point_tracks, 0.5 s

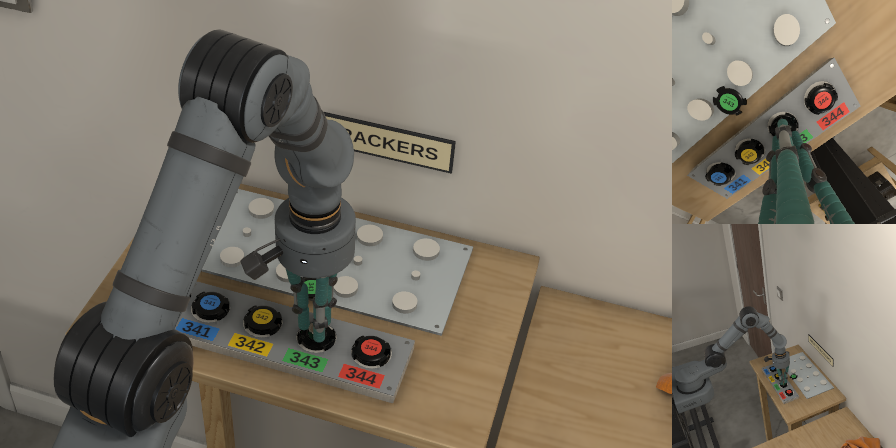R -27 135 1402, -1 73 69, 96 19 -19, 18. Base. Camera 1104, 1 -73 -69
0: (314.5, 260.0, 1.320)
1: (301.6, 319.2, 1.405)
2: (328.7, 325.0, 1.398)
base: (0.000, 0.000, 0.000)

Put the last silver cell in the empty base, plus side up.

0: (315.1, 264.8, 1.327)
1: (305.6, 324.1, 1.412)
2: (325.8, 328.5, 1.406)
